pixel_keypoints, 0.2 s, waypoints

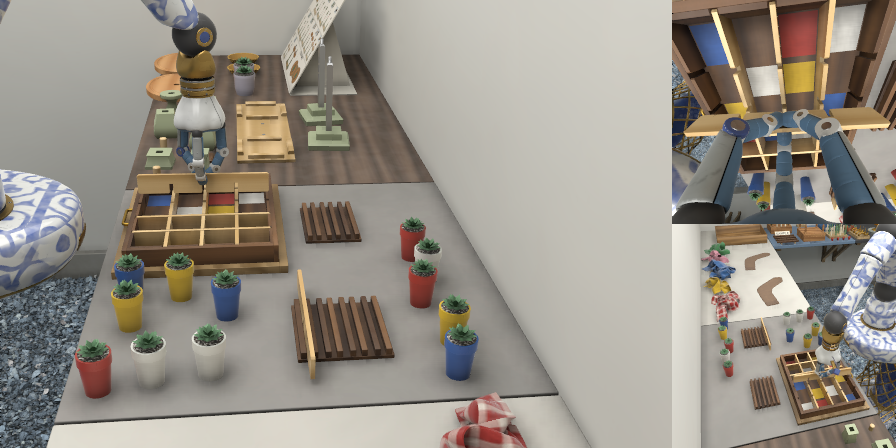R -240 -88 1414, -1 92 39, 88 20 -44, 1, tips 0 -7 145, 6 1 144, -10 6 146. Base. Camera 639, 2 -90 -44

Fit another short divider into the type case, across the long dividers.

R364338502359431505377436500t500519487i476488480m527483479 B500500500
